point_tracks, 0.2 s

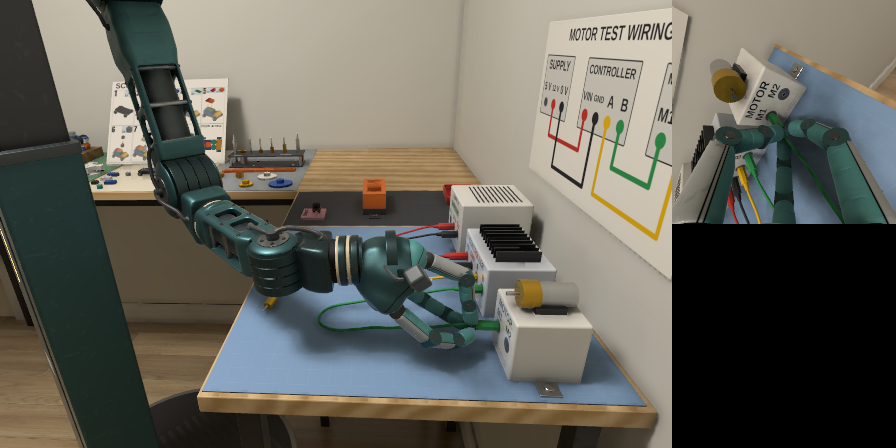R 159 122 529, 82 55 17, -57 74 36, 9, tips 0 -9 147, 13 7 153, -13 8 153. Base. Camera 364, -3 -92 -39
0: (386.1, 270.2, 0.509)
1: (471.8, 313.8, 0.524)
2: (455.8, 329.3, 0.534)
3: (0.000, -0.009, 0.147)
4: (0.013, 0.007, 0.153)
5: (-0.013, 0.008, 0.153)
base: (0.000, 0.000, 0.000)

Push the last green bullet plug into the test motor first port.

0: (390.9, 270.0, 0.510)
1: (477.2, 312.6, 0.524)
2: (459.5, 329.6, 0.536)
3: (0.000, -0.016, 0.151)
4: (0.009, 0.005, 0.150)
5: (-0.010, 0.005, 0.150)
